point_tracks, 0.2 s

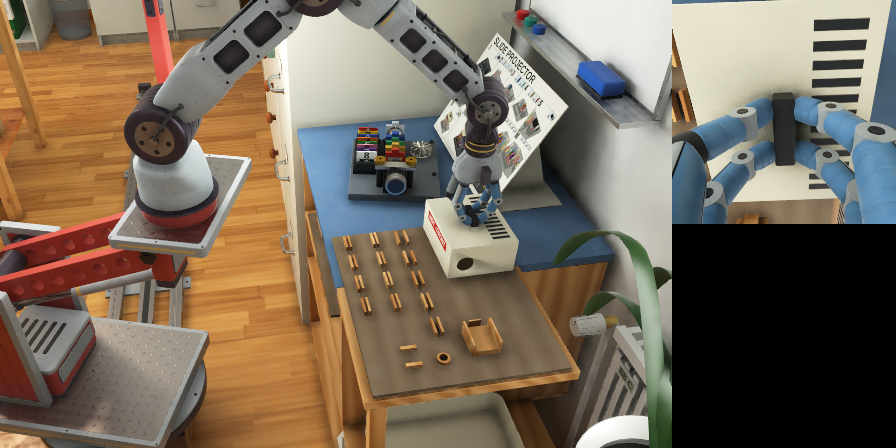R 280 -24 1367, 2 79 61, 98 -12 13, 10, tips 18 -13 146, 18 13 147, -18 13 146, -18 -13 146. Base. Camera 924, -1 -79 -61
0: (477.1, 162.3, 1.293)
1: (463.5, 212.3, 1.365)
2: (477.5, 210.6, 1.369)
3: (0.018, -0.013, 0.146)
4: (0.018, 0.013, 0.147)
5: (-0.018, 0.013, 0.146)
6: (-0.018, -0.013, 0.146)
base: (0.000, 0.000, 0.000)

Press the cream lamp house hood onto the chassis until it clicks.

0: (479.1, 147.2, 1.273)
1: (467.7, 198.6, 1.345)
2: (477.1, 197.4, 1.347)
3: (0.019, 0.001, 0.139)
4: (0.018, -0.011, 0.135)
5: (-0.018, -0.009, 0.135)
6: (-0.018, 0.009, 0.135)
